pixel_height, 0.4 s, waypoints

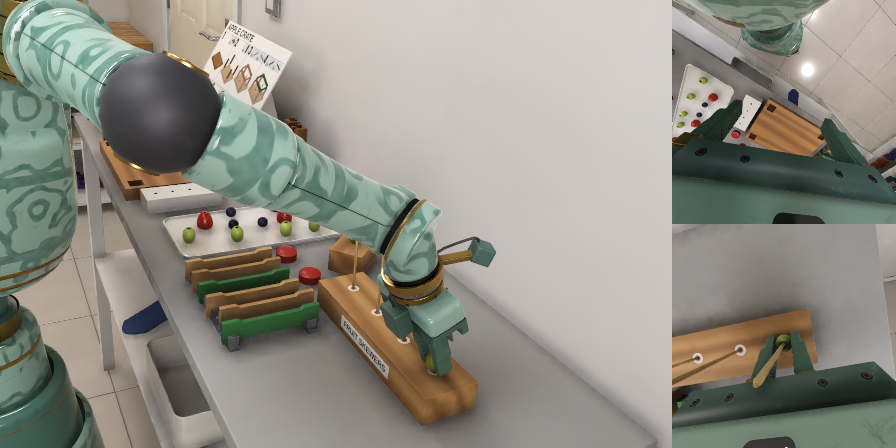R 164 486 648, 34 93 17, 47 -2 -88, 20. L -457 266 1142, 0 100 0, -74 0 67, 110. Base. Camera 548, 4 43 90, 100 -8 0

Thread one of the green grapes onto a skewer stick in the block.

R434357062500500500513 L064058282 B500500500
